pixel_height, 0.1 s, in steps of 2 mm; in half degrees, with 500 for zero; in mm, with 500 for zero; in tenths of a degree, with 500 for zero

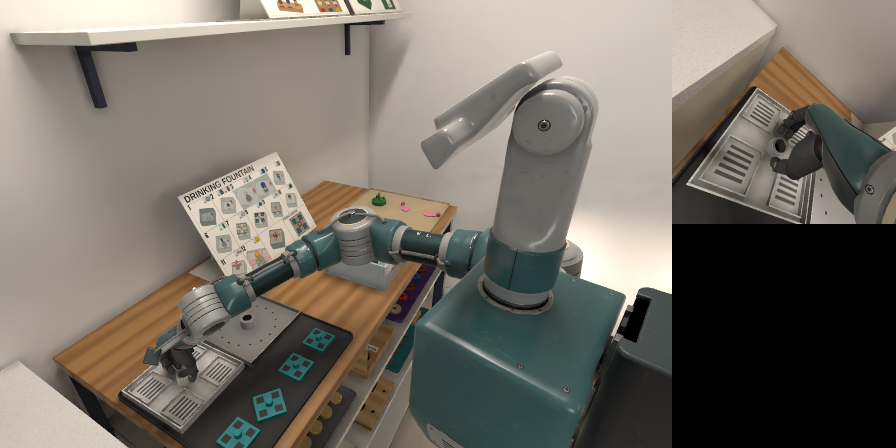R -342 649 561, 1 100 -1, -86 1 51, 39, tips 15 20 125, 24 74 126, 6 74 125, -10 40 66, -21 39 60. Base. Camera 1565, -2 48 88, 100 3 0

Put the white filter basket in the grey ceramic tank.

R183373454500500500493t500505500i500496500m500496500r500500500l501500500 B500500500
